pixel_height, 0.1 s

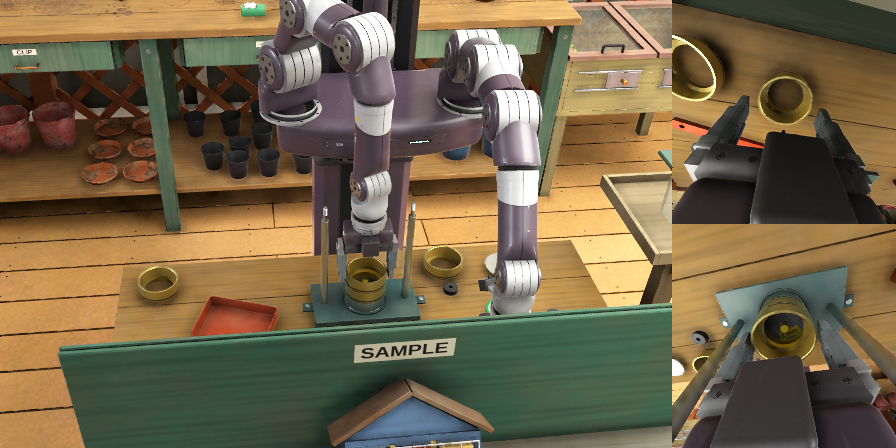R 82 1076 1215, 0 100 0, -99 0 -12, 90. L 322 1105 986, 0 100 -1, -99 0 -12, 94. Base. Camera 1168, 1 62 79, 100 -2 0

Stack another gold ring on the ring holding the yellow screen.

R365271089500500500504 L497366063 B500500500
